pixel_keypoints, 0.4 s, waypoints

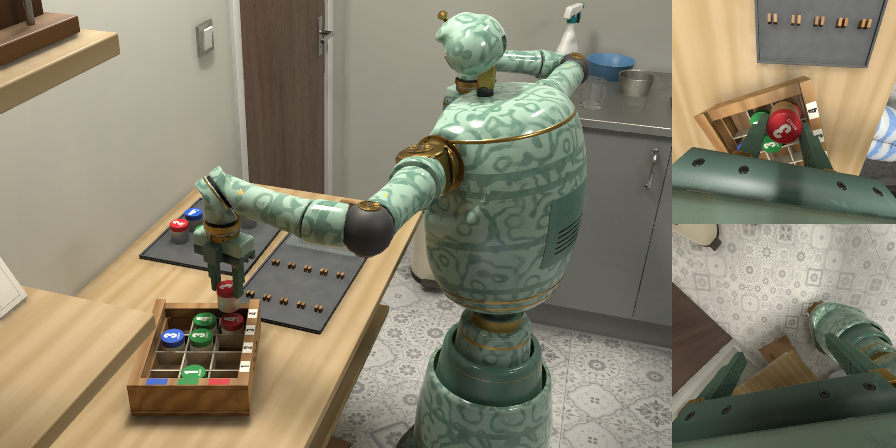R 361 -264 2205, -1 88 48, 72 34 -61, 110. L -212 123 1518, 0 87 49, 86 25 -44, 43. Base. Camera 1820, 1 -88 -48

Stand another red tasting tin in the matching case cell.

R629299500 L386541459398632457382613464 B500500500
